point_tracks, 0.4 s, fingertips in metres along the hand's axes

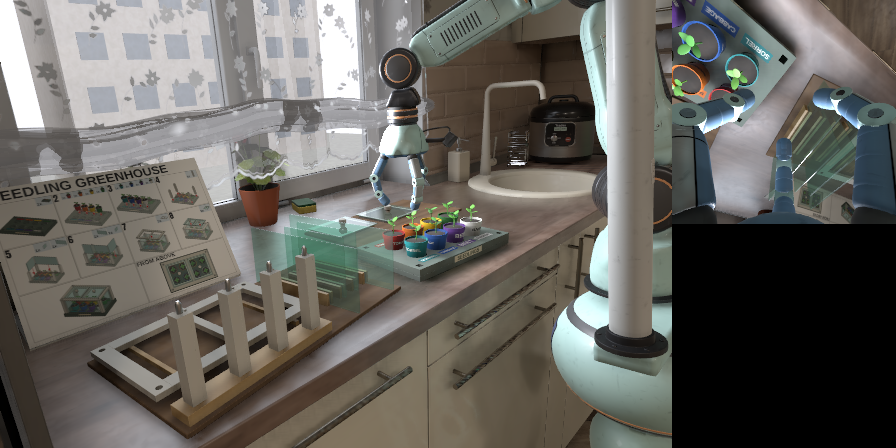R 142 -52 925, 8 96 28, -69 26 -68, 64, tips 0 -40 146, 35 20 147, -35 20 146. Base. Camera 397, -7 -96 -28
0: (402.4, 138.1, 0.891)
1: (416.3, 193.0, 0.953)
2: (392.2, 202.1, 0.897)
3 thumb: (0.000, -0.040, 0.146)
4 index: (0.035, 0.020, 0.147)
5 middle: (-0.035, 0.020, 0.146)
base: (0.000, 0.000, 0.000)

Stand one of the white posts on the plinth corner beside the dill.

0: (402.5, 138.0, 0.892)
1: (416.5, 192.9, 0.954)
2: (392.2, 201.9, 0.897)
4 index: (0.036, 0.020, 0.147)
base: (-0.002, 0.059, 0.000)
